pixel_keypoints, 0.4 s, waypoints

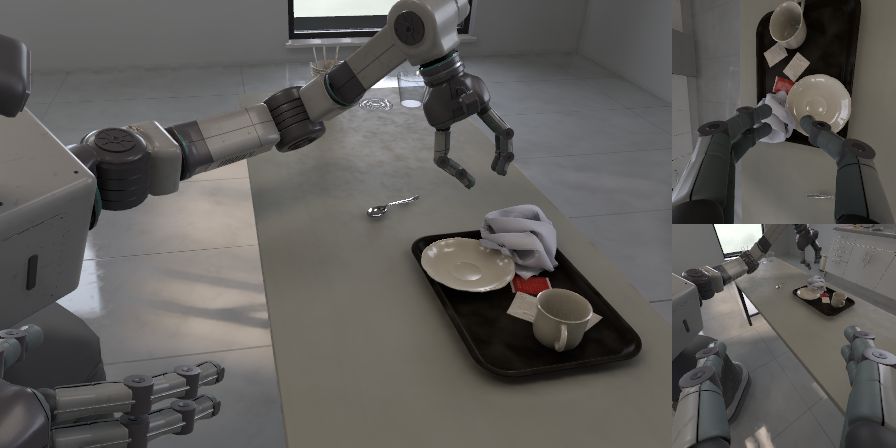R -155 96 413, 33 -8 94, 93 17 -32, 126, tips 0 -75 146, 12 74 147, -12 74 147. L 219 -80 901, 44 84 31, -90 44 7, 30, tips 0 26 146, 12 -21 147, -12 -21 147. Camera 592, 2 -85 -53

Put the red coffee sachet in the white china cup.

R123816499190672500364750499 L660377498672487514698471512t500492498i500505499m500505499
